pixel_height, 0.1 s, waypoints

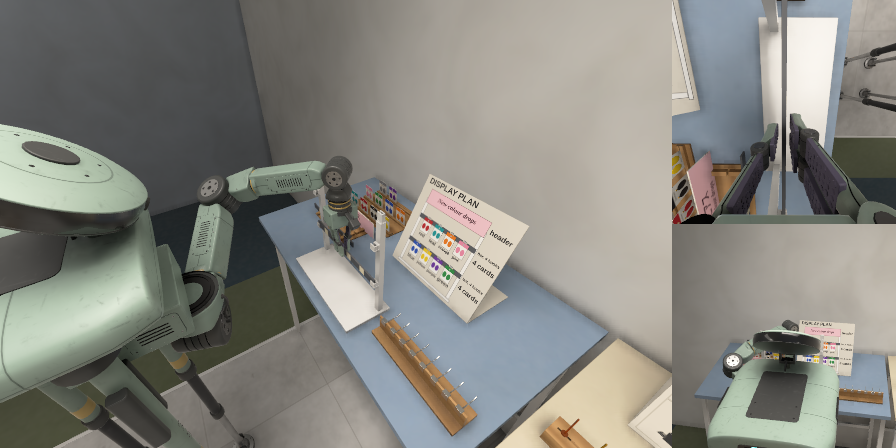R -18 601 691, 1 100 -2, -87 0 -49, 14. Base. Camera 747, -4 60 80, 100 7 0

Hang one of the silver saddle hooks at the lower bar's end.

R342244153500500500500
